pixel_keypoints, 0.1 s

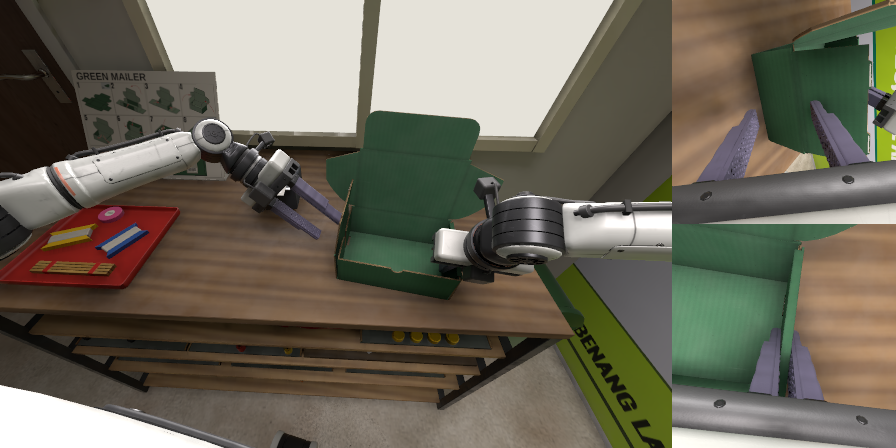R 232 88 517, 10 32 94, 98 15 -15, 9. L -23 2 528, 75 57 35, 63 -44 -64, 64. Base. Camera 461, 0 -71 -71

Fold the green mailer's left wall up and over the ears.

R633550513604564509614567512 L453446487511487495487510487 B500500500
